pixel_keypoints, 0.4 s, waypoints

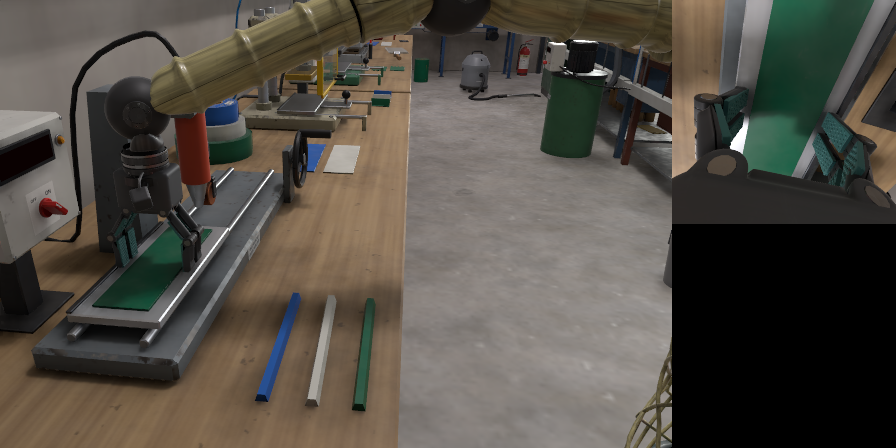R -274 52 858, 0 91 41, -99 -6 11, 93. Camera 1327, 1 -91 -41

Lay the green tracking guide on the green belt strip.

R331412468375529468304523470
